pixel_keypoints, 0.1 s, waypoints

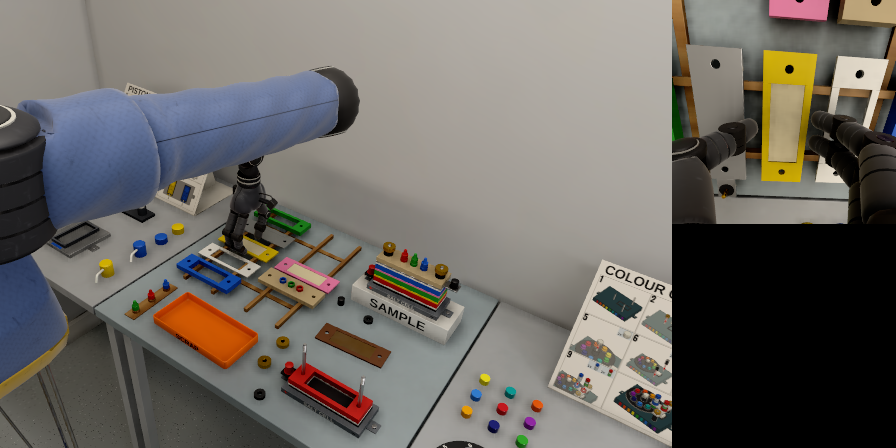R -240 42 1529, -9 83 55, -53 43 -73, 60, tips 0 -42 176, 15 40 178, -15 41 178. Base. Camera 948, 7 -82 -56

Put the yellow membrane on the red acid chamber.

R412471503423516504402537501t500500500i500500500m500500500 B500500500
